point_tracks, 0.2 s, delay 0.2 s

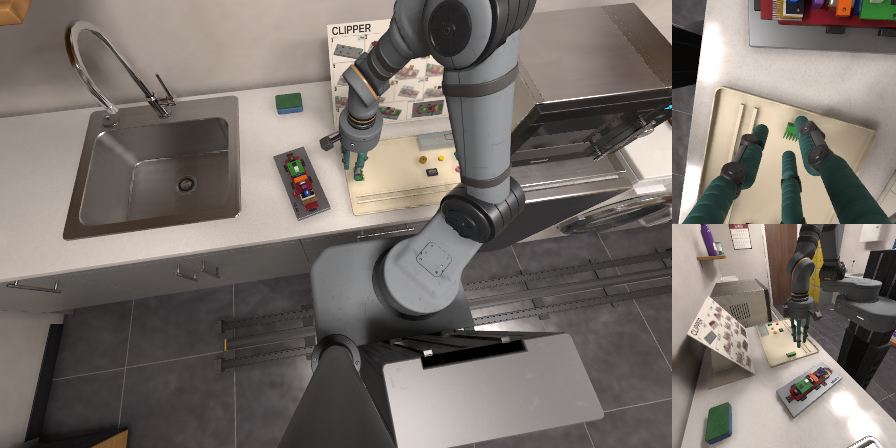R 56 -163 780, 0 37 93, -93 -35 13, 36. Base. Camera 767, 0 -36 -93
0: (357.4, 140.6, 0.668)
1: (362.9, 170.5, 0.776)
2: (345.1, 164.3, 0.783)
base: (0.000, 0.000, 0.000)

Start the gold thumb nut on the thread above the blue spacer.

0: (399.1, 129.2, 0.689)
1: (398.9, 154.4, 0.804)
2: (381.6, 159.0, 0.798)
